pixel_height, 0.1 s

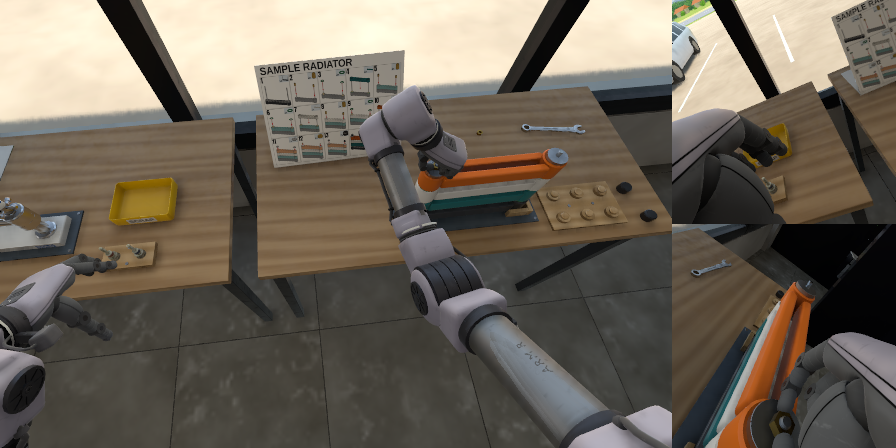R 237 632 449, 1 100 1, 100 -1 -1, 7, tips 14 30 108, 22 59 108, 5 45 63, -12 43 56, -28 39 51. L -382 538 123, 19 98 6, 30 0 -95, 96, tips 15 12 123, 26 -105 124, 5 -106 125, -16 -106 122, -40 -102 103. Base. Head -17 64. Camera 874, 0 90 44, 100 0 0

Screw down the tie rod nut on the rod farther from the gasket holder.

R437168242499450500502t500499499i500503500m500500500r500500500l500500500 L104298336 E500500
